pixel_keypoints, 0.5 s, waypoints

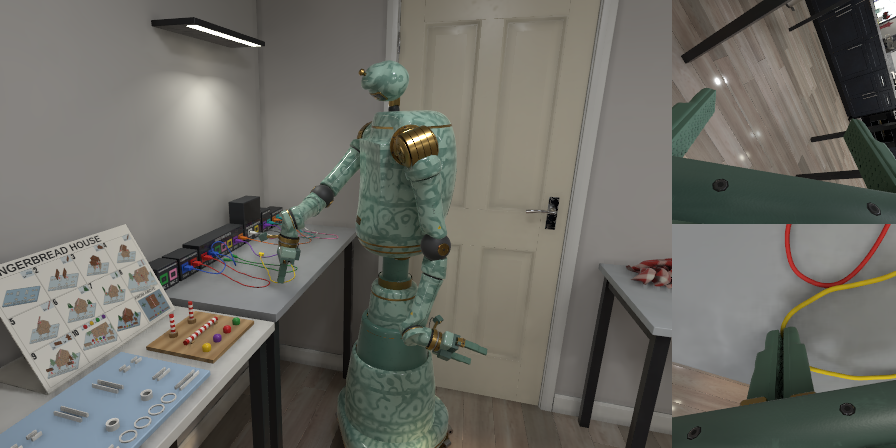R -185 185 1403, -21 96 20, -22 -25 94, 3. L 441 420 1325, 94 35 -6, 14 -52 -84, 110. Base. Camera 1437, 1 -97 -26

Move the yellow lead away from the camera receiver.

R451532498445583501444582494 L601674500 B500500500
